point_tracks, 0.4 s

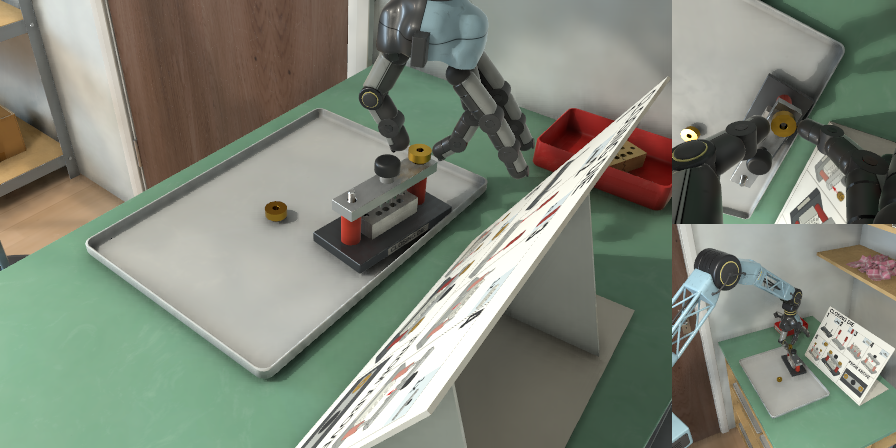R 100 -100 807, -1 78 63, 94 21 -25, 28, tips 0 -27 175, 30 114 165, 0 24 178, -30 115 165. Camera 538, 0 -78 -63
0: (430.4, 40.7, 0.732)
1: (400.9, 133.9, 0.813)
2: (440.8, 141.3, 0.801)
3: (0.000, -0.027, 0.175)
4: (0.030, 0.114, 0.165)
5: (0.000, 0.024, 0.178)
6: (-0.030, 0.115, 0.165)

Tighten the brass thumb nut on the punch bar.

0: (429.6, 46.3, 0.735)
1: (400.0, 144.9, 0.806)
2: (439.8, 139.5, 0.816)
4: (0.030, 0.124, 0.157)
6: (-0.030, 0.124, 0.158)
